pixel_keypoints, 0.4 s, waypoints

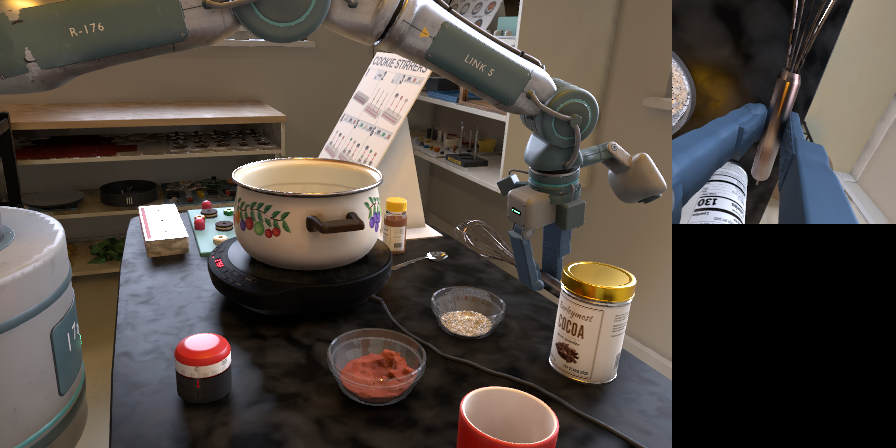R 310 78 839, 12 89 44, 92 -27 30, 19. Base. Camera 397, 2 -95 -32

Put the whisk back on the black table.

R709506517700616520711609513 B500500500
